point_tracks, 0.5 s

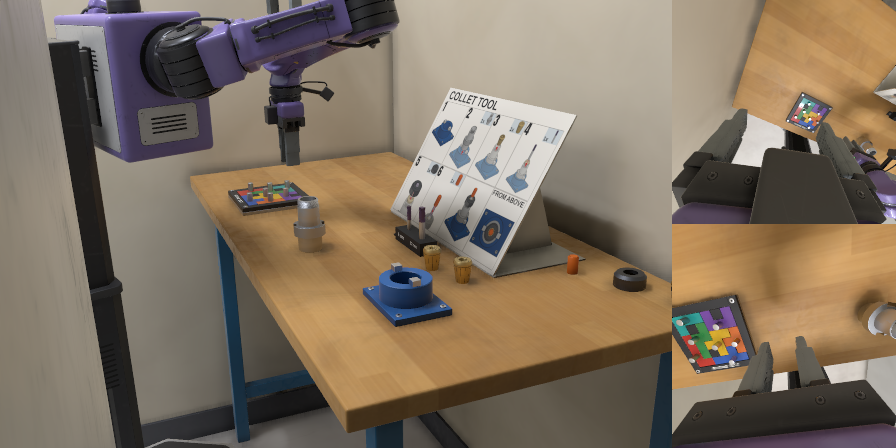R -98 -142 1477, 4 95 32, 33 29 -90, 32. L -130 -516 1743, 4 95 32, 58 24 -78, 94. Base. Camera 1333, -4 -95 -32
0: (285.5, 100.8, 1.438)
1: (285.9, 154.5, 1.500)
2: (292.5, 159.4, 1.453)
10: (280.5, -31.3, 1.705)
11: (295.8, 19.4, 1.699)
12: (272.2, 19.0, 1.787)
base: (0.000, 0.000, 0.000)

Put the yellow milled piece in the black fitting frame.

done
